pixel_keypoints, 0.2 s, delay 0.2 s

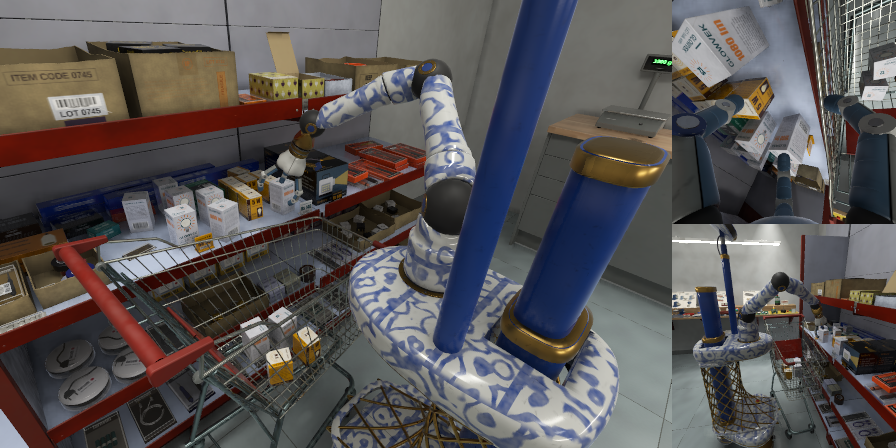R -183 -110 1106, -47 66 58, -9 61 -78, 99, tips 0 -58 147, 50 29 147, -50 28 147. Base. Camera 1413, 5 -86 -50

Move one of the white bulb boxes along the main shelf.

R440403457430429466419466459t500500500i500500500m500500500 B500500500
